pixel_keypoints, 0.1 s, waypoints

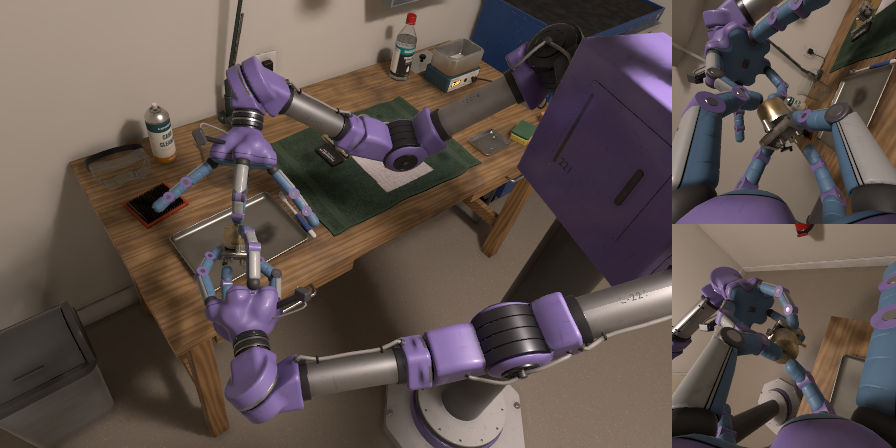R -189 -2 915, -10 99 0, -17 -1 99, 14, tips 0 -17 163, 146 0 158, 0 17 163, -146 0 157. L -191 58 911, -26 -74 62, 88 8 47, 38, tips 0 27 176, 60 0 179, -4 -30 178, -59 0 178. Camera 993, 10 -66 -75

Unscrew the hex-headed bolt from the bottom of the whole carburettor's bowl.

R407404500401497504401497496t500505500i500500500m500495500r500500500 L409624500410545496388543504t500471484i500500500m503552456r500500500
